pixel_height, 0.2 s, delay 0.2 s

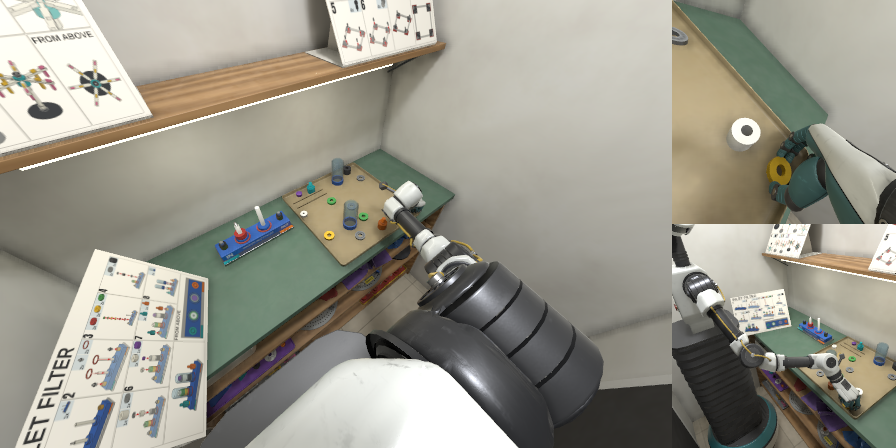R 289 699 635, 0 100 -1, 61 0 79, 34, tips 15 22 124, 24 70 125, 6 71 125, -10 40 64, -21 39 58. Base. Head -38 50. Camera 720, 0 77 64, 100 0 0

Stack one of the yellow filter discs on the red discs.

R404203085500482500485t501506499i500496500m500496499r500500497l501501497 B500500500
